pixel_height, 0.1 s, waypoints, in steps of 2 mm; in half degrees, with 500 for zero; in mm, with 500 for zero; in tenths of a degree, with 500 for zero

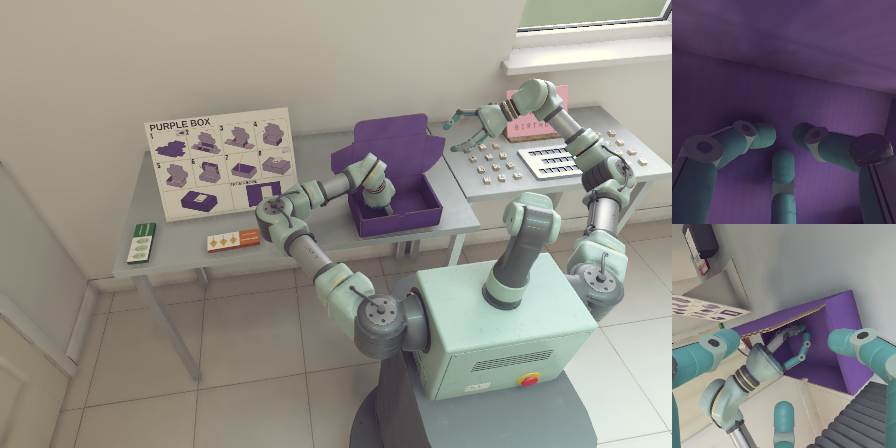R 338 714 1029, -77 63 6, 43 60 -68, 75, tips 0 -46 147, 39 23 147, -39 23 147. L 139 903 956, 26 89 38, 53 -46 71, 15, tips 0 16 146, 13 -8 146, -13 -8 146. Base. Camera 1724, -1 72 70, 100 2 0

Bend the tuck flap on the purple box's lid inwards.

R444123520532465510501t500500500i501501500m500499500 L383207406499500500513t500501500i506492503m492491504 B500499500
